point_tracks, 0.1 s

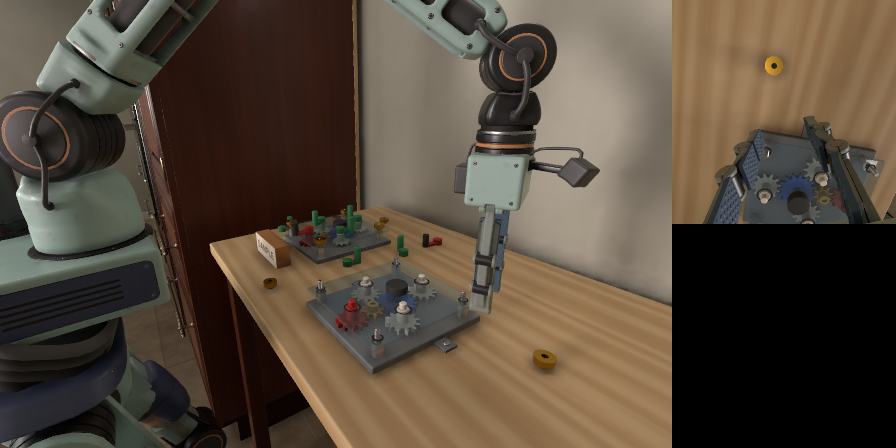R 206 85 471, 3 95 32, -55 28 -78, 54. Base. Camera 332, -4 -95 -32
0: (496.3, 200.2, 0.433)
1: (491.1, 274.3, 0.500)
2: (479.9, 297.3, 0.442)
base: (0.000, 0.000, 0.000)

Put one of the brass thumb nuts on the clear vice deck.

0: (542.1, 209.1, 0.403)
1: (525.2, 285.5, 0.473)
2: (531.0, 314.6, 0.409)
